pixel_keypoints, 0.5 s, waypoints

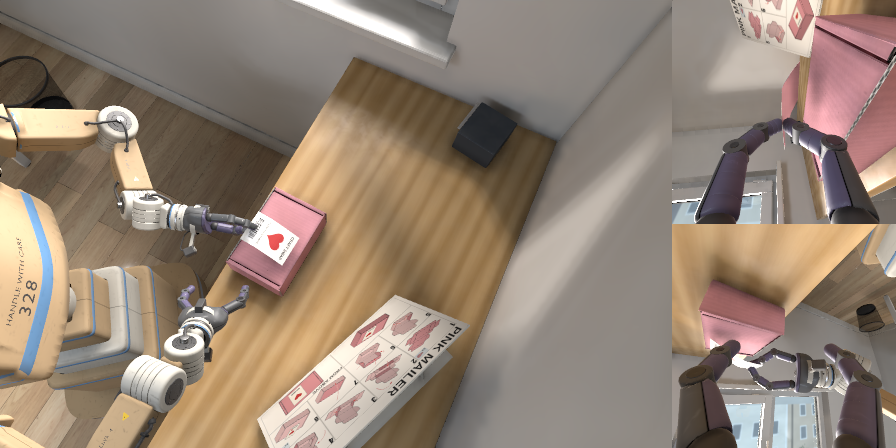R -256 143 1039, 0 -36 93, -100 0 0, 99, tips 0 -60 147, 0 56 147. L -192 8 1097, 99 14 1, -6 33 94, 0, tips 0 6 145, 0 -7 146. Base. Camera 1152, 1 -36 -93

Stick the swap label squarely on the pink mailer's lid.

R375642503413597499373591502t500516499i500485499 L363493500415506500414502500t500494497i500507497
